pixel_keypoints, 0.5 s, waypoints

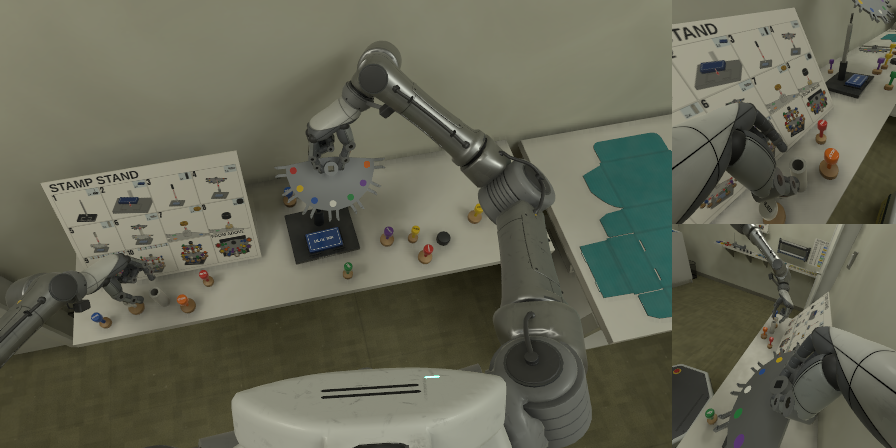R -11 -122 1009, 6 71 70, -99 15 -7, 12, tips 15 31 133, 16 70 135, 7 49 67, -11 46 60. L -440 145 1097, 43 51 75, -27 86 -43, 24, tips 14 -23 134, 17 -79 135, 7 -47 80, -11 -44 71. Base. Camera 1144, 0 -44 -90

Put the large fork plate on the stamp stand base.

R558345503555419500545418503t509529489i505473489m500499500r500499501 L268558499305606499313580499t500500500m500500500r500500500 B500500500
